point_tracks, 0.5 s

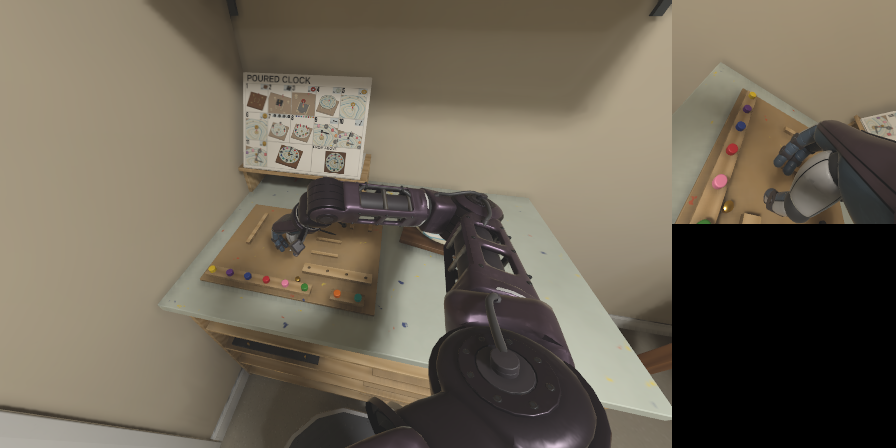R -107 60 524, -1 72 69, -85 -37 37, 23, tips 13 23 103, 20 58 105, 5 58 105, -8 33 55, -18 33 50. Base. Head -34 44. Camera 531, 0 -72 -69
0: (281.3, 209.3, 0.441)
1: (296.3, 252.3, 0.517)
2: (282.2, 244.7, 0.532)
3: (0.013, 0.023, 0.103)
4: (0.020, 0.058, 0.105)
5: (0.005, 0.058, 0.105)
6: (-0.008, 0.033, 0.055)
7: (-0.018, 0.033, 0.050)
base: (0.000, 0.000, 0.000)
head: (-0.591, 0.760)

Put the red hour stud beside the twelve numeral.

0: (249.7, 229.2, 0.448)
1: (265.9, 269.5, 0.523)
2: (258.3, 256.4, 0.547)
3: (0.012, 0.020, 0.105)
4: (0.020, 0.058, 0.106)
5: (0.005, 0.058, 0.106)
6: (-0.008, 0.034, 0.055)
